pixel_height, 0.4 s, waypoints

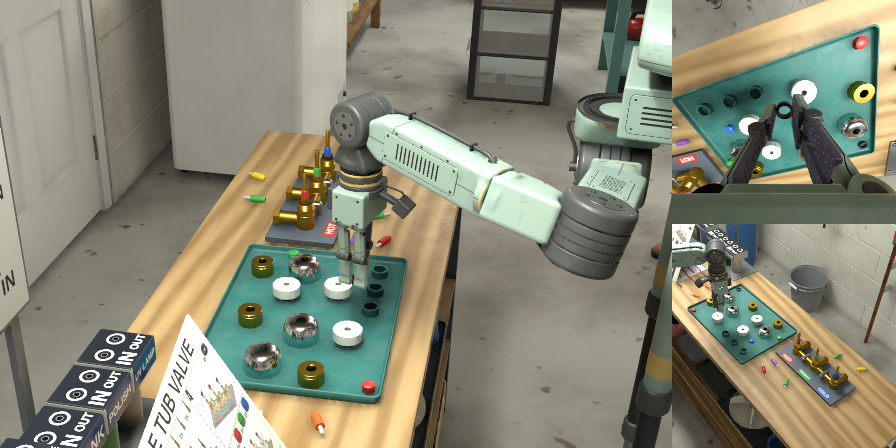R 43 752 1254, 0 100 -1, -47 -1 -88, 21. Camera 869, 1 47 88, 100 -1 0

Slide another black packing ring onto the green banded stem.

R341202156501500500497
